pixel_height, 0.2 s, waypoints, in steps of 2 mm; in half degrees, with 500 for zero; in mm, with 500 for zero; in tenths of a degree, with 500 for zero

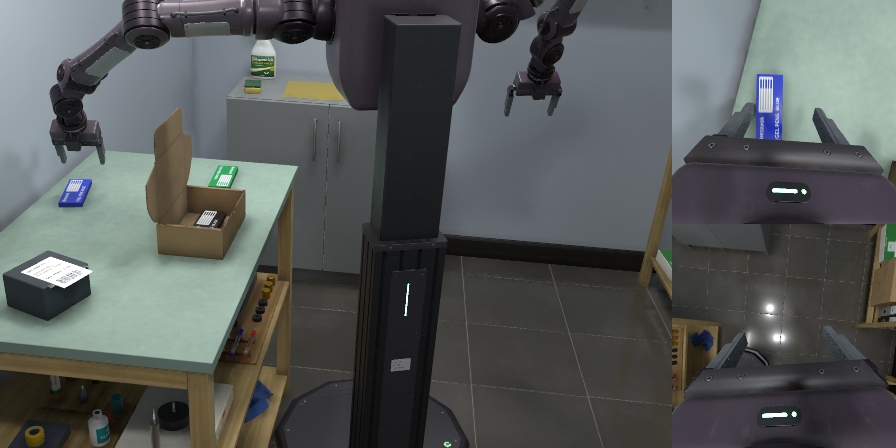R 555 604 2039, 1 91 42, 100 -4 6, 110. L -618 725 1855, -4 88 48, 100 1 6, 86. Base. Camera 1652, 2 43 90, 100 -4 0

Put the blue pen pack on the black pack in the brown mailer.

R528110524 L070157466503493500500 B500500500
